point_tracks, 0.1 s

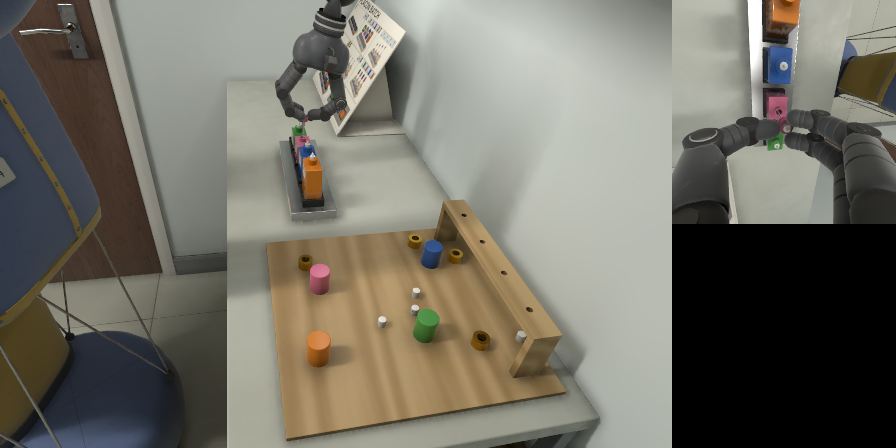R -67 -226 919, -29 77 56, -94 -12 -32, 6, tips 0 -16 159, 15 12 160, -15 12 160. Base. Camera 531, 5 -78 -62
0: (318.6, 60.8, 0.852)
1: (309.3, 117.6, 0.923)
2: (297.6, 115.2, 0.915)
3: (0.000, -0.016, 0.159)
4: (0.015, 0.012, 0.160)
5: (-0.015, 0.012, 0.160)
base: (0.000, 0.000, 0.000)

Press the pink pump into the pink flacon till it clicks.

0: (318.0, 73.6, 0.867)
1: (307.6, 128.2, 0.938)
2: (298.7, 126.5, 0.931)
3: (0.000, -0.013, 0.157)
4: (0.015, 0.009, 0.158)
5: (-0.015, 0.009, 0.158)
